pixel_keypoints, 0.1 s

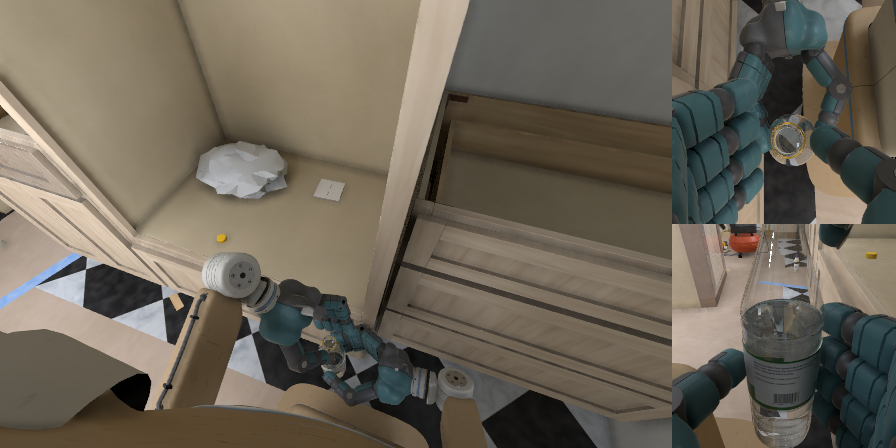R 6 334 709, -94 -11 33, 30 -74 61, 55, tips 0 -43 179, 43 37 184, 14 38 184, -14 37 184, -43 37 184. L -21 245 616, 56 62 55, -34 78 -52, 41, tips 0 36 180, 43 -31 184, 14 -31 184, -14 -31 184, -43 -31 184. Camera 795, 0 -62 -78

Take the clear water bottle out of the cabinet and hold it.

R550720499498719506505682493t500521495i500490498m500490498r500490498l500490498 L453632500483693497494646503t500501500i500497500m500497500r500497500l500498500
